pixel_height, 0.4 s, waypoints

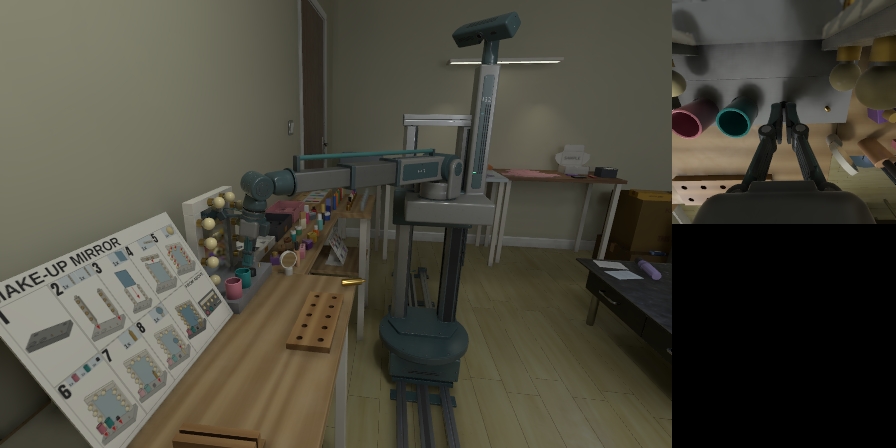R -254 412 967, -18 98 2, 15 0 99, 3. Base. Camera 492, 0 29 96, 100 -1 0

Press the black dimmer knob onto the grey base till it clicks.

R248266060500500500497
